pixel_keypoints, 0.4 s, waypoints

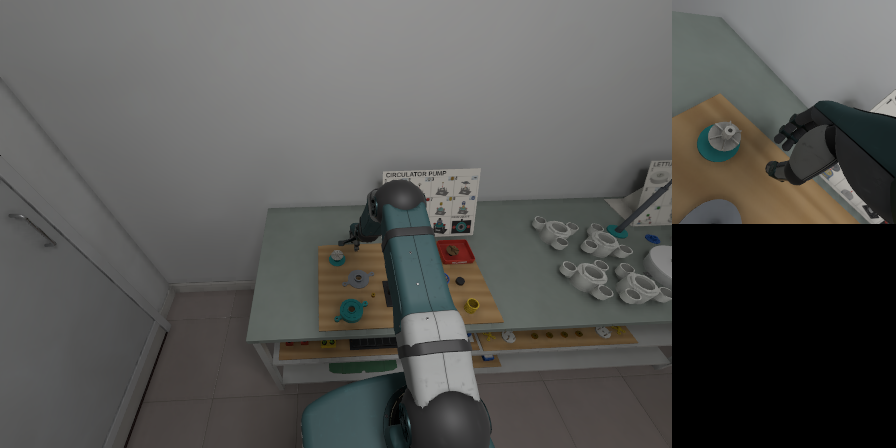R 77 81 1118, 1 68 73, -10 -73 68, 27, tips 15 26 124, 24 68 125, 6 68 125. Camera 1739, 0 -68 -73

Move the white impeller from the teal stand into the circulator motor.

R501499497501536501499525493t500500500i500500500m500500500
